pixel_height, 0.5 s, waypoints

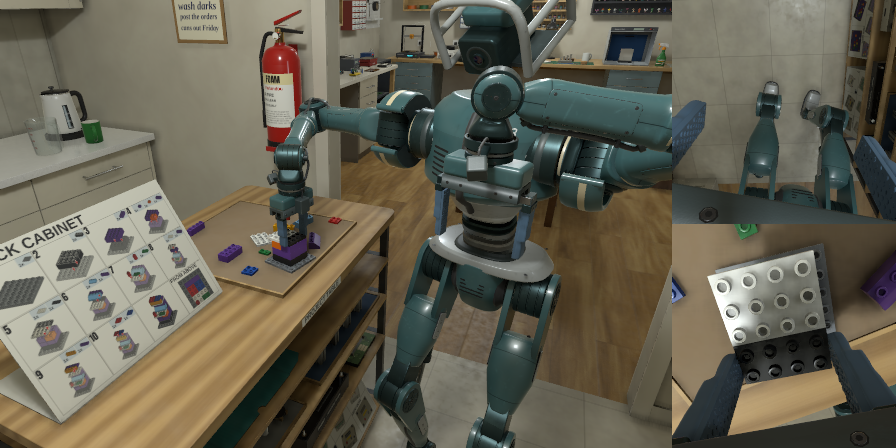R -115 528 1043, -1 100 0, 61 0 79, 63. L 206 312 606, 0 100 0, -77 0 64, 110. Base. Camera 613, -1 43 90, 100 1 0

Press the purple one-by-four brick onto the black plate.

R292234090500500499510 L476236302 B500500500
